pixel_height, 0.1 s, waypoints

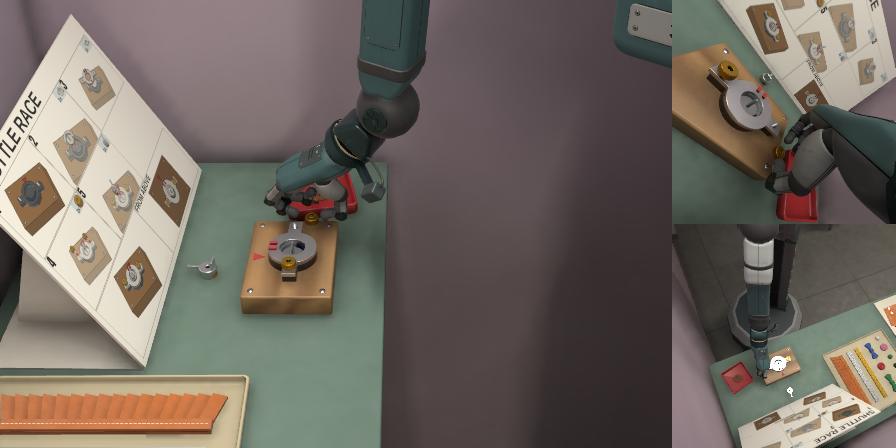R -70 828 1117, 4 97 24, -98 0 19, 17, tips 17 24 107, 17 69 107, 7 44 74. Base. Camera 861, -3 60 80, 100 4 0

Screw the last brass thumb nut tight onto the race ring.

R310221027500500500501t500500500i499500500m500500499 B500500500
